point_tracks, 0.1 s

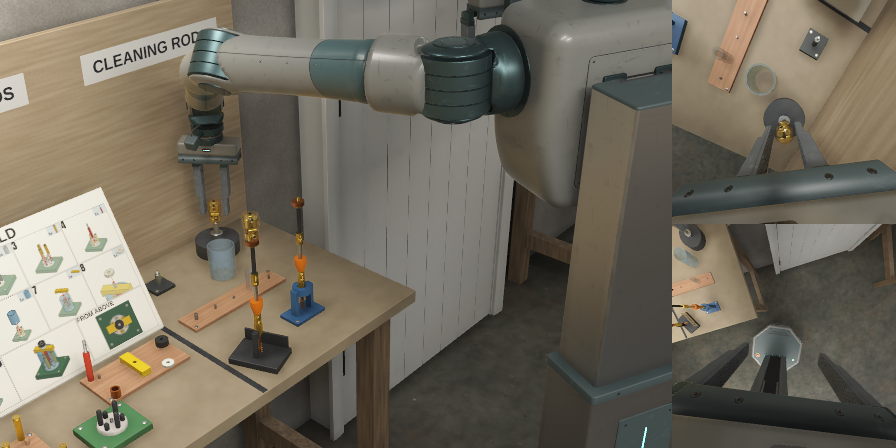R 308 -284 1688, 2 88 48, 92 -21 34, 128. L -269 -35 1974, 2 87 49, -99 -4 10, 40. Base. Camera 1032, -2 -87 -48
0: (502.2, 10.8, 1.630)
1: (463.7, 79.4, 1.664)
2: (530.6, 67.7, 1.713)
10: (209.2, 158.0, 1.916)
11: (200.5, 206.8, 1.977)
12: (227.1, 207.7, 1.971)
base: (0.000, 0.000, 0.000)

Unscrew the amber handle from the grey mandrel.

0: (502.2, 10.7, 1.630)
1: (463.7, 79.3, 1.663)
2: (530.6, 67.6, 1.713)
10: (208.7, 157.8, 1.916)
11: (199.6, 207.3, 1.974)
12: (227.0, 206.9, 1.974)
